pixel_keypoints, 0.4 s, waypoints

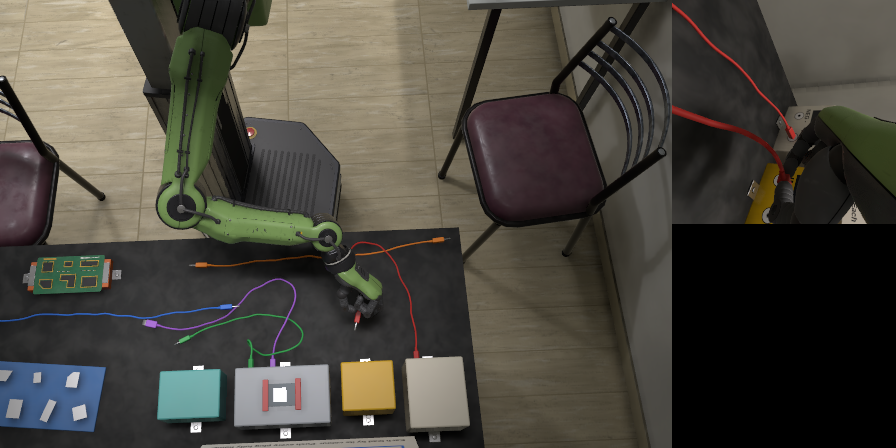R 47 201 1406, -17 88 45, 98 19 -1, 0, tips 18 36 106, 19 57 108, 7 45 63, -10 43 56. Base. Camera 1471, -2 -37 -93

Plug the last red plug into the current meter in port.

R541584504533658496545658497t503519487i503482487m500500500r500500500 B500500500
